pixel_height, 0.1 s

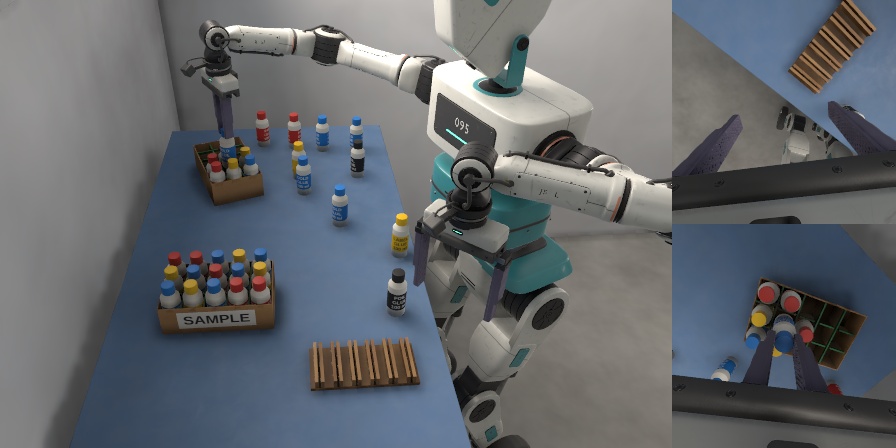R -295 737 1413, 0 100 0, -56 0 83, 26. L 205 706 746, 0 100 0, -78 0 63, 128. Base. Camera 919, 0 60 80, 100 0 0

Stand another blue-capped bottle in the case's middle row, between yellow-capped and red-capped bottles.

R226134169500500500474 L453294214 B500500500
